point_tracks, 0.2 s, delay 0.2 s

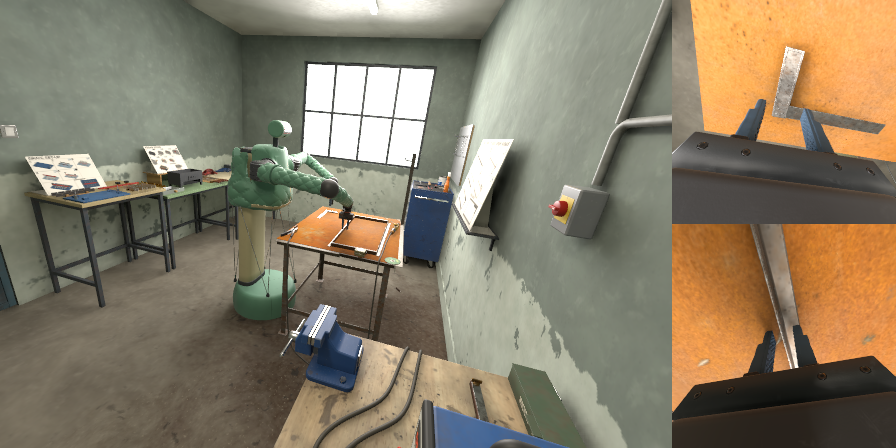R 71 29 2207, -10 94 32, -96 -18 24, 26. L -46 -187 2621, -10 94 31, -27 28 -92, 50. Base. Camera 736, 9 -94 -32
0: (345.7, 212.1, 2.169)
1: (346.8, 227.2, 2.201)
2: (341.2, 226.1, 2.212)
10: (331.3, 190.4, 2.583)
11: (329.0, 203.8, 2.589)
12: (331.2, 202.2, 2.653)
base: (0.000, 0.000, 0.000)

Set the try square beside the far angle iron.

0: (346.6, 204.8, 2.142)
1: (350.0, 220.6, 2.171)
2: (340.0, 218.9, 2.188)
10: (331.2, 196.2, 2.599)
11: (329.0, 209.5, 2.605)
12: (331.1, 207.7, 2.669)
